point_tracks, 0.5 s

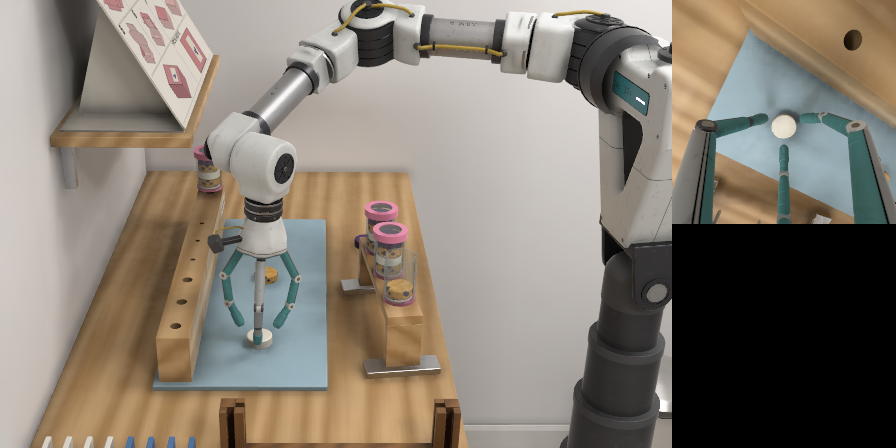R -127 168 1550, -7 90 44, -4 -44 90, 56, tips 0 -34 199, 30 17 199, -30 17 200. Base. Camera 868, 1 -90 -43
0: (260.3, 260.9, 1.497)
1: (256.7, 338.1, 1.516)
2: (258.3, 313.3, 1.584)
3: (0.000, -0.034, 0.199)
4: (0.030, 0.017, 0.199)
5: (-0.030, 0.017, 0.200)
base: (0.000, 0.000, 0.000)

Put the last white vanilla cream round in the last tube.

0: (261.4, 269.5, 1.505)
1: (257.8, 345.3, 1.525)
2: (259.3, 321.9, 1.589)
3: (0.000, -0.032, 0.199)
4: (0.027, 0.015, 0.199)
5: (-0.028, 0.017, 0.200)
